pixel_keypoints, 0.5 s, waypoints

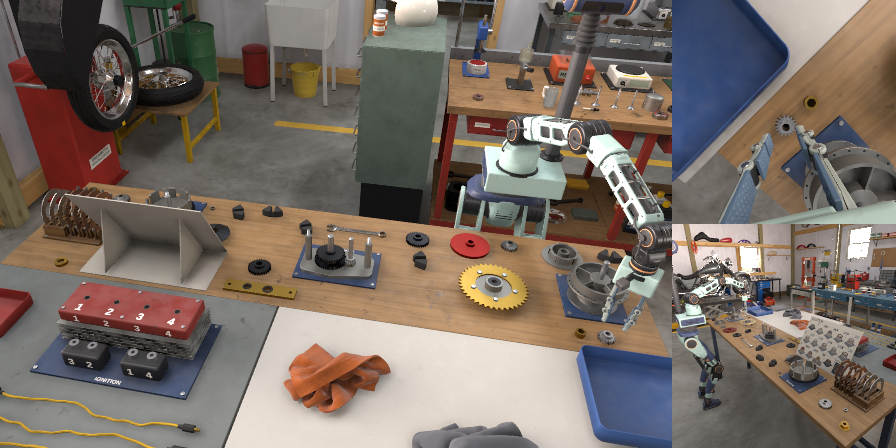R 768 258 1447, -3 81 58, -77 -39 50, 42. Base. Camera 1111, 3 -82 -58

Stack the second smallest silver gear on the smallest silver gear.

R786610522 B500500500
